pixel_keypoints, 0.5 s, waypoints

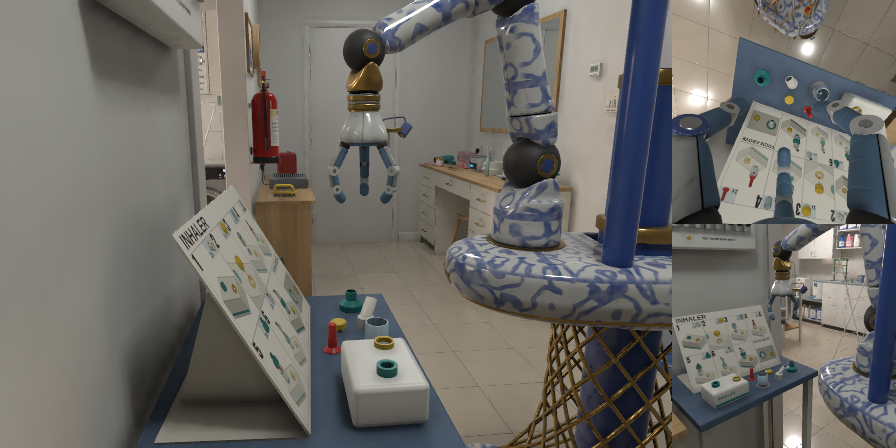R 51 -57 885, 1 98 22, -9 22 -97, 79, tips 0 -54 147, 39 22 147, -39 22 147. Base. Camera 390, 0 -98 -21

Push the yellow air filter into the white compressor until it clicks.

R517406498518497484516509514t500520500i490495500m510495500
